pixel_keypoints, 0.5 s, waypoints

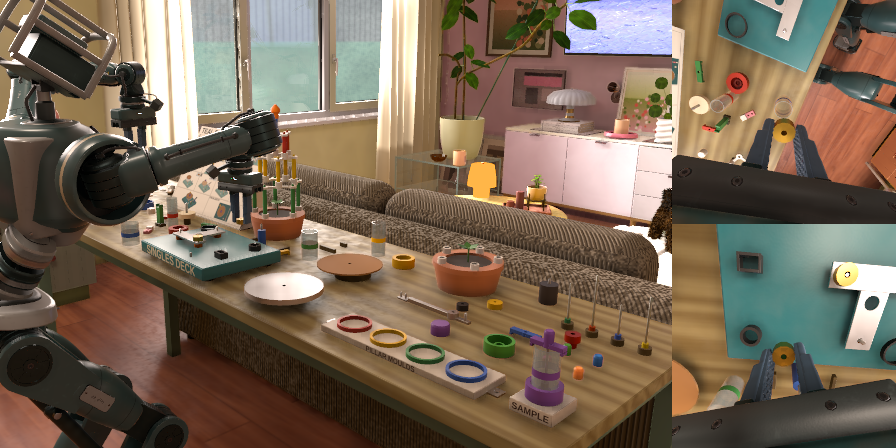R -243 -15 1760, 0 97 25, -86 -13 50, 25. L -537 -191 1841, 0 96 26, -65 20 -73, 25. Base. Camera 562, 0 -96 -26

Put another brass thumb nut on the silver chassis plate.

R380422544387488547375486541 L298326500295394502307391498 B500500500
